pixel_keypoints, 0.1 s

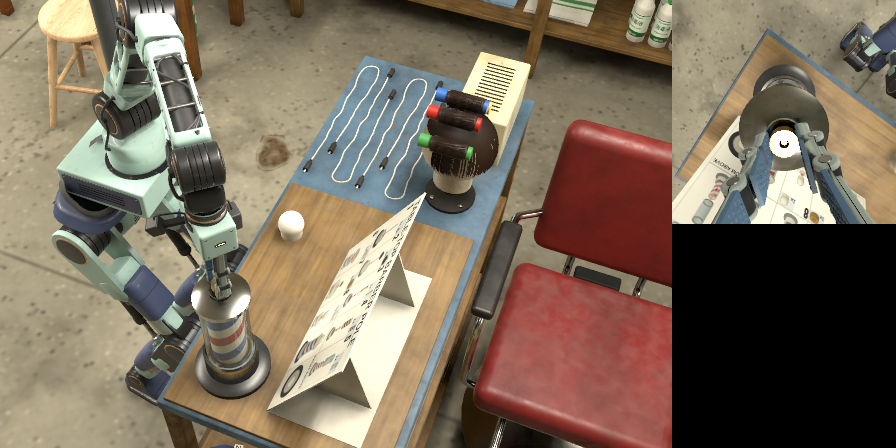R -202 95 1389, -1 63 77, -47 -69 56, 27. Base. Camera 1446, 1 -63 -77

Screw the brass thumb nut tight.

R376516500385595500380568500 B500500500
